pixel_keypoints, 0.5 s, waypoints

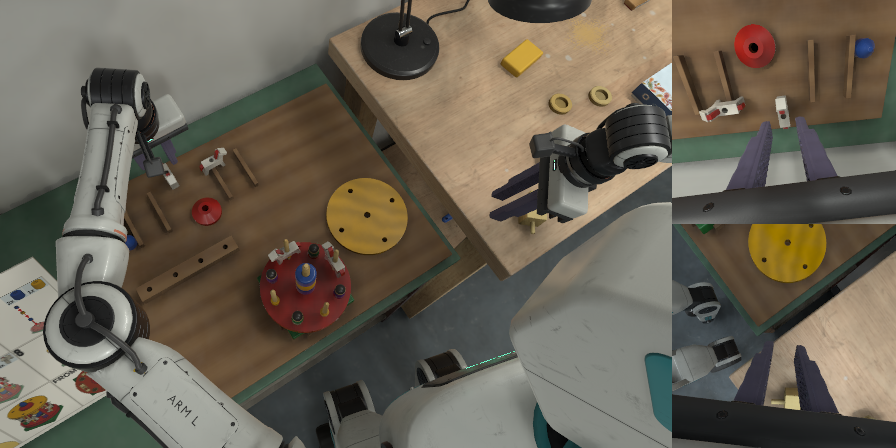R 280 -33 799, -32 28 91, 21 -91 35, 28. L -319 -112 852, -15 21 96, -82 52 -25, 32. Base. Camera 871, 7 -34 -94

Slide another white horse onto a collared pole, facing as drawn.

R714431500 L317389556319433549343412548 B500500500
